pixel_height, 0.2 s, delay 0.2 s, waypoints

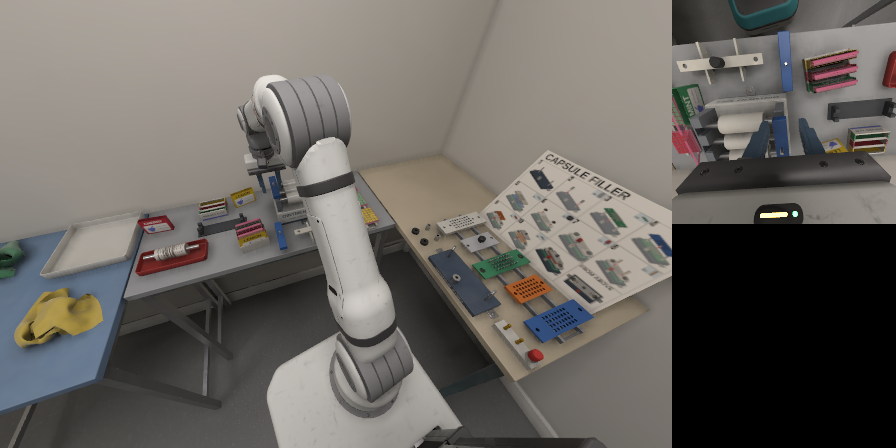R -215 459 606, 0 100 1, -94 0 -33, 41. Camera 634, 0 72 69, 100 0 0

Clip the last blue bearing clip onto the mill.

R275212135499501500500
